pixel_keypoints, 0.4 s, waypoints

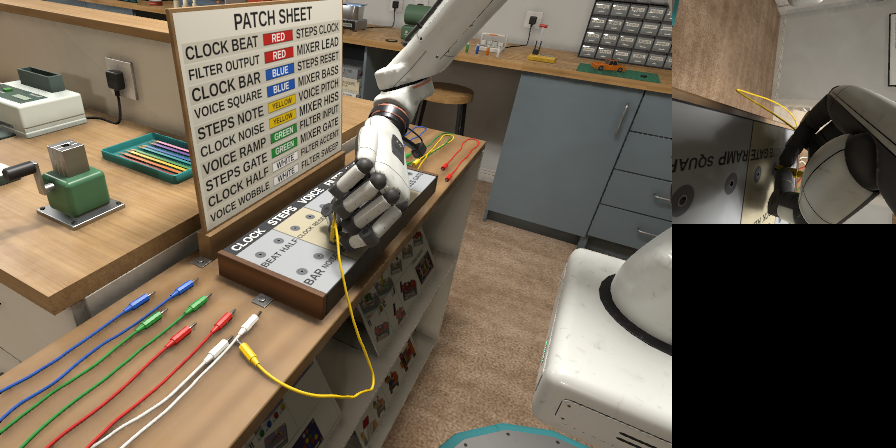R -8 21 689, -71 70 13, 35 50 -79, 0, tips 24 55 155, 26 80 157, 9 64 89, -15 61 79, -32 59 72. Base. Camera 421, 6 -86 -51

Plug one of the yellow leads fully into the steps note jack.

R550436501492512504497525499i500500500m500500500r500500500l501500500 B500500500
